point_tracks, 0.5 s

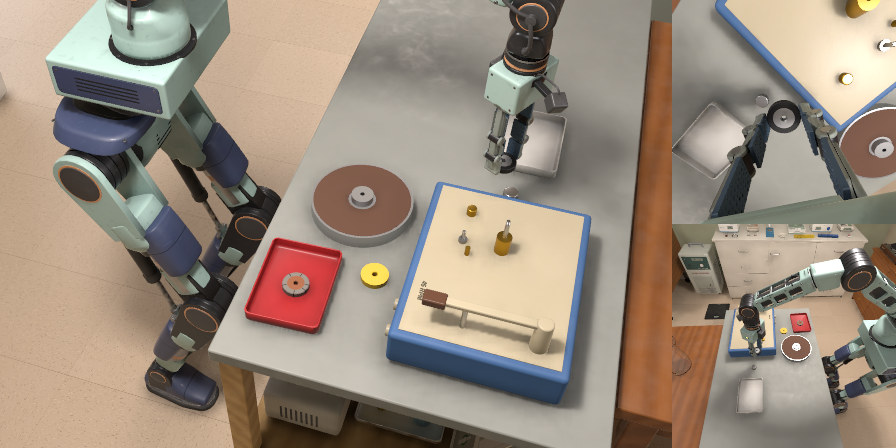R 277 -116 1319, 0 67 75, -74 50 -45, 43. Base. Camera 1822, 1 -66 -75
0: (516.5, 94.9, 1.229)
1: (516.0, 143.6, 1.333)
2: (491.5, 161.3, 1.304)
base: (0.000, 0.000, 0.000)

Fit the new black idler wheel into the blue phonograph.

0: (490.1, 131.3, 1.146)
1: (490.2, 181.3, 1.248)
2: (465.9, 199.1, 1.222)
